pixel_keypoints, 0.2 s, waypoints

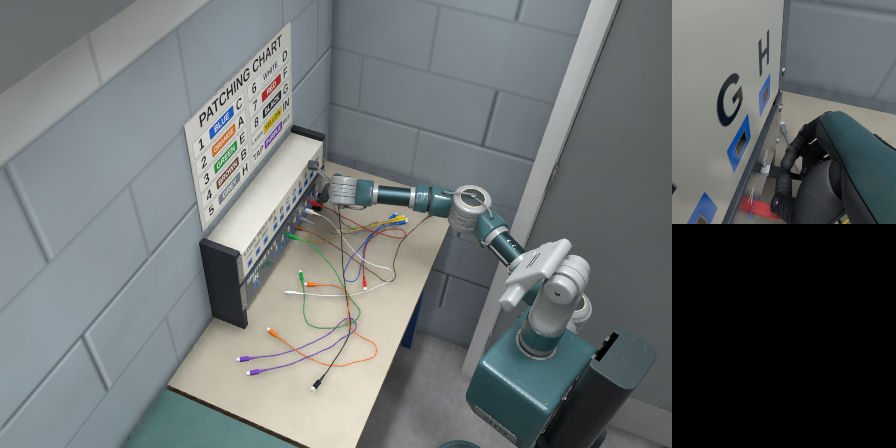R -40 -78 1791, -50 42 76, 45 -62 64, 0, tips 16 36 106, 18 57 109, 6 45 63, -10 43 56, -22 42 51. Base. Camera 1345, 4 -69 -72

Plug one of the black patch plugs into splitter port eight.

R503429501481462500484455500t505521486i505479485m500500500r500500500l500500500 B500500500
